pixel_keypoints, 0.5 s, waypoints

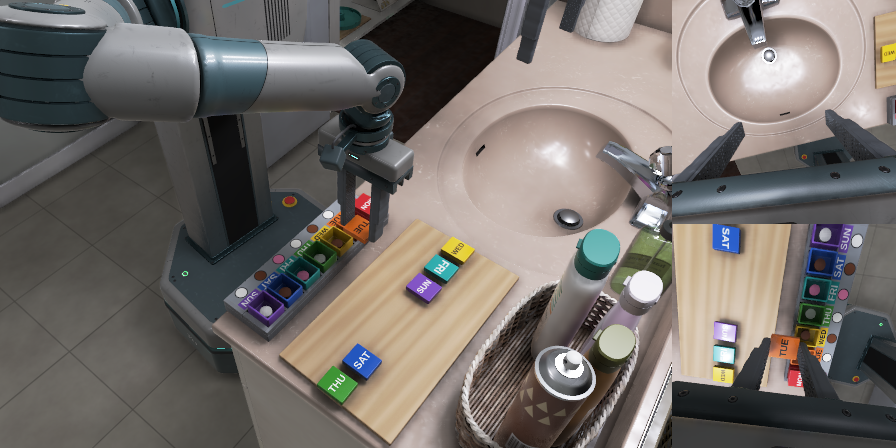R 39 0 852, 0 68 74, -78 -46 43, 43. L 357 -313 934, 0 67 74, -70 53 -48, 128. Camera 726, 0 -67 -74

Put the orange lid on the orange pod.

R518390560531487557502463552 L731127500686247500731199500
